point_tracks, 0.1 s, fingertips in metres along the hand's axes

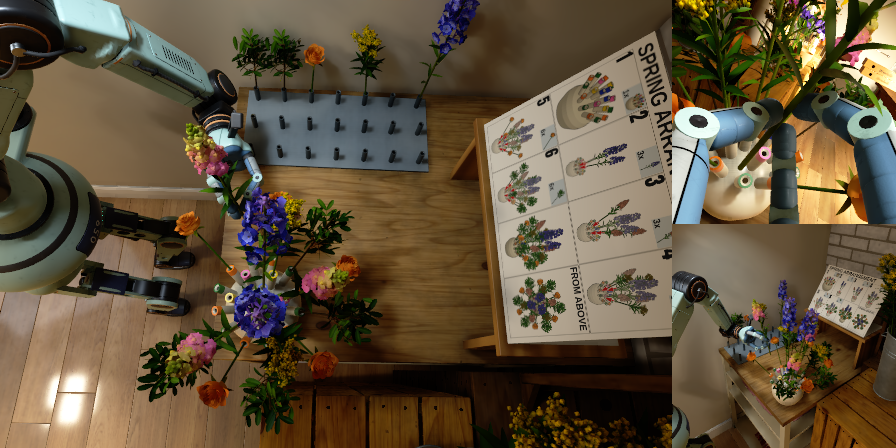R -168 -30 737, 29 88 -38, -96 29 -5, 10, tips 0 -9 145, 12 7 147, -14 8 147. Base. Camera 955, 4 -32 -95
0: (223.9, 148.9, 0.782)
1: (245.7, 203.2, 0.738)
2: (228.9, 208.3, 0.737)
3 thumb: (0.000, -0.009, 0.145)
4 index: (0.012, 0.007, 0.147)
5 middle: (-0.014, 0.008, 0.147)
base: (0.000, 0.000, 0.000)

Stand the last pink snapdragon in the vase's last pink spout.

0: (227.3, 168.5, 0.790)
1: (235.9, 225.2, 0.737)
2: (224.5, 227.2, 0.737)
3 thumb: (0.000, -0.002, 0.141)
4 index: (0.009, 0.002, 0.145)
5 middle: (-0.012, 0.004, 0.146)
